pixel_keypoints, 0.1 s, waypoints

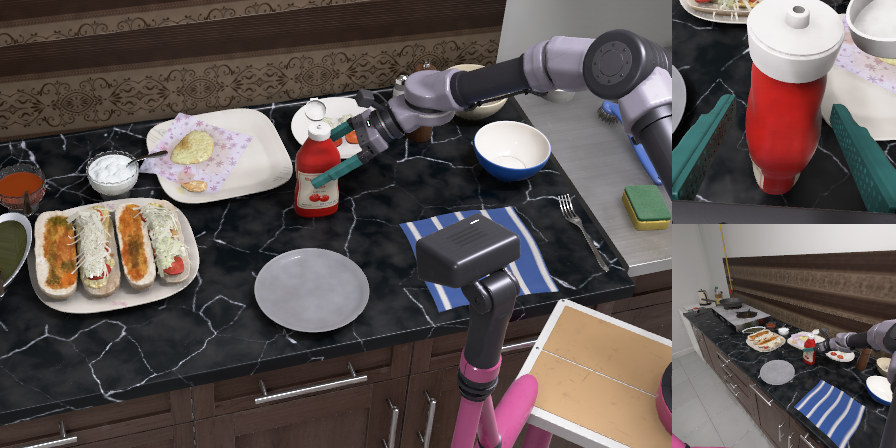R -39 -107 2042, -84 48 24, -18 -68 72, 80. Camera 1425, 4 -73 -68

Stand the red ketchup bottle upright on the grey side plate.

R526370502475445502467393502
